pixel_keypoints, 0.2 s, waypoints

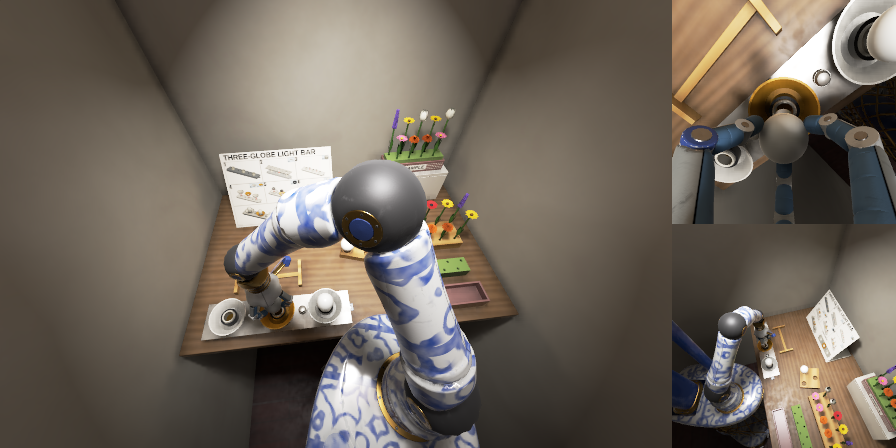R -183 226 656, 0 60 80, 42 72 -55, 47, tips 0 -32 146, 27 16 146, -27 16 146. Base. Camera 778, 0 -61 -79

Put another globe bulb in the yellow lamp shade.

R426594506434605499439630512t500508498i490494497m510494497 B500500500
